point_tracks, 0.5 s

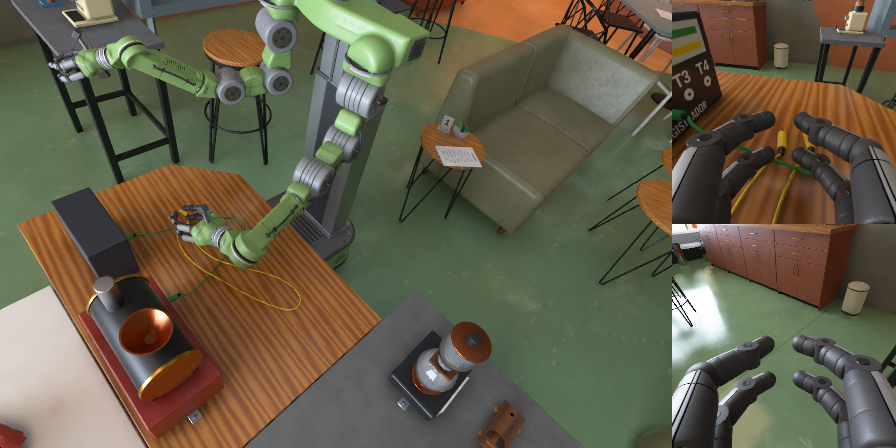R -839 -476 1155, -98 9 18, 4 -78 63, 15, tips 18 -15 147, 18 15 146, -18 16 146, -18 -16 146. L -423 -20 1053, -81 -34 48, 58 -57 59, 15, tips 18 16 146, 18 -16 147, -18 -16 147, -18 16 147. Base. Camera 942, 19 -61 -77
0: (93.6, 59.9, 1.134)
1: (56.7, 69.5, 1.144)
2: (62.4, 63.6, 1.166)
3: (0.018, -0.015, 0.147)
4: (0.018, 0.015, 0.146)
5: (-0.018, 0.016, 0.146)
6: (-0.018, -0.016, 0.146)
10: (211.1, 230.7, 0.996)
11: (187.9, 212.2, 1.064)
12: (177.5, 219.3, 1.043)
13: (0.018, 0.016, 0.146)
14: (0.018, -0.016, 0.147)
15: (-0.018, -0.016, 0.147)
16: (-0.018, 0.016, 0.147)
base: (0.000, 0.000, 0.000)

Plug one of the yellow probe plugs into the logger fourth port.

4: (0.018, 0.016, 0.147)
10: (204.3, 231.1, 1.024)
11: (181.9, 213.0, 1.091)
12: (171.6, 220.0, 1.070)
14: (0.018, -0.016, 0.146)
15: (-0.018, -0.016, 0.146)
16: (-0.018, 0.016, 0.146)
